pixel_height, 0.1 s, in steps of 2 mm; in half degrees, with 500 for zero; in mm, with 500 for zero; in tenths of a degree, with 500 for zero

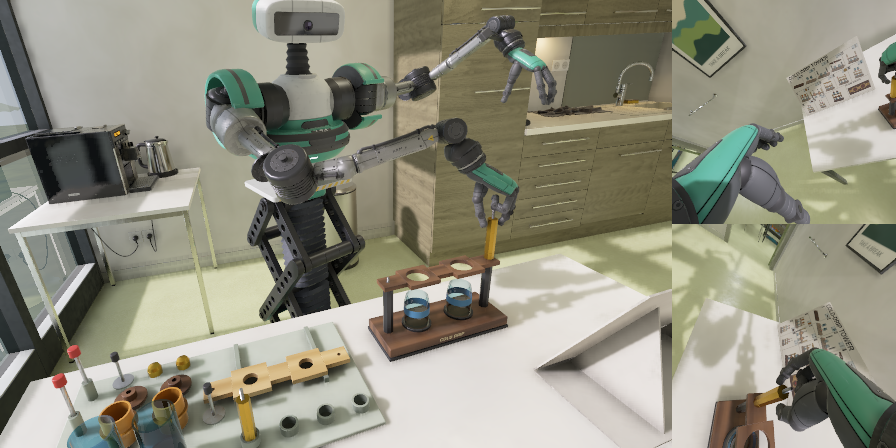R 324 321 754, -1 100 1, 98 1 -21, 12, tips 6 28 124, 23 65 125, 7 45 66, -10 42 59, -21 40 53. L 520 104 1096, 0 100 0, -61 0 79, 96, tips 15 12 123, 21 -106 124, 4 -106 125, -13 -107 122, -28 -104 102. Base. Camera 1309, -2 38 92, 100 5 0

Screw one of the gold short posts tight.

R492220494500500500489t493508500i507492500m500499501r500500501l501500501 L523098603
